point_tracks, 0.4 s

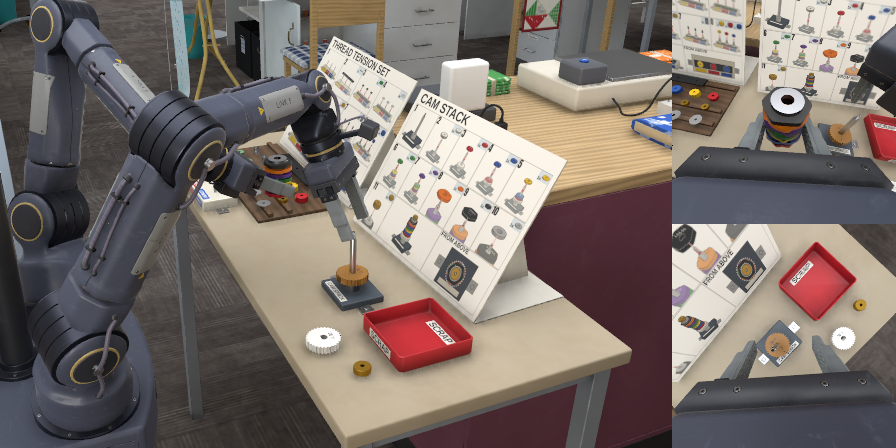R 29 -3 1272, 36 88 31, -30 43 -85, 76. L -99 -69 1365, 73 24 64, 53 38 -76, 47. Base. Camera 723, 1 -89 -45
0: (326.1, 154.6, 1.234)
1: (360.6, 209.1, 1.313)
2: (343.8, 233.9, 1.231)
10: (222.3, 164.1, 1.288)
11: (287.7, 190.6, 1.340)
12: (269.6, 177.5, 1.390)
base: (0.000, 0.000, 0.000)

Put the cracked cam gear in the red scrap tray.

0: (323.1, 150.8, 1.254)
1: (359.5, 204.1, 1.330)
2: (343.0, 228.3, 1.249)
10: (207.2, 158.8, 1.304)
11: (270.4, 184.0, 1.363)
12: (254.7, 173.1, 1.405)
